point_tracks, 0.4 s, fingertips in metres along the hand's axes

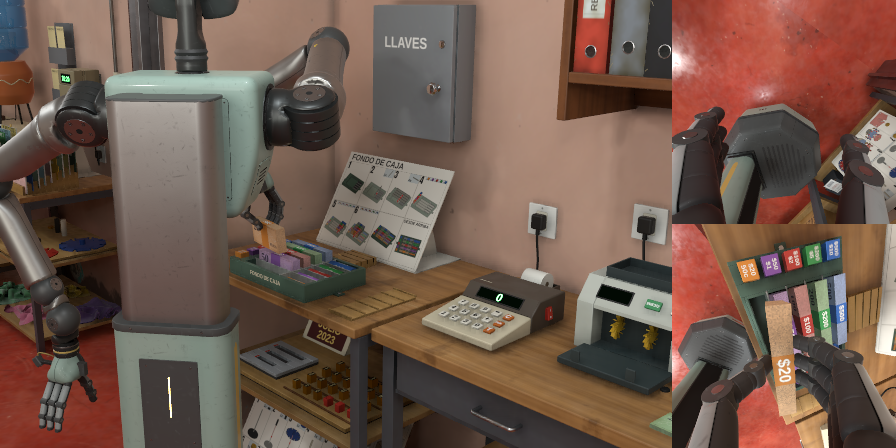R -183 -7 2115, 23 90 37, 83 -38 42, 18, tips 0 -20 145, 23 16 146, 0 16 146, -23 16 147. L -635 447 1954, 0 96 26, 39 -24 89, 126, tips 0 76 145, 23 -74 147, 0 -74 147, -23 -74 147. Base. Camera 1518, 0 -96 -26
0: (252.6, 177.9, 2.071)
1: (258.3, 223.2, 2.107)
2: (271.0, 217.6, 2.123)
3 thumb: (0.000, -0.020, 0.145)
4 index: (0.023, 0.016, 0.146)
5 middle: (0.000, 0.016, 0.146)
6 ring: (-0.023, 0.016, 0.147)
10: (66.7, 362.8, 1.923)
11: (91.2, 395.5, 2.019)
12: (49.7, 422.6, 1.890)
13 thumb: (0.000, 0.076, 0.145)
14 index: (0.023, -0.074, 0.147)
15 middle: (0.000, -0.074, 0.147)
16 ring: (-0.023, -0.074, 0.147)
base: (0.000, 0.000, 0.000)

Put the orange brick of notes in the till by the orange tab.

0: (249.2, 195.1, 2.079)
1: (256.8, 238.5, 2.121)
2: (263.7, 234.7, 2.134)
3 thumb: (0.000, 0.003, 0.135)
4 index: (0.023, 0.004, 0.141)
5 middle: (0.000, 0.003, 0.141)
6 ring: (-0.023, 0.003, 0.142)
10: (67.0, 362.7, 1.923)
11: (91.3, 395.4, 2.019)
12: (49.9, 422.5, 1.890)
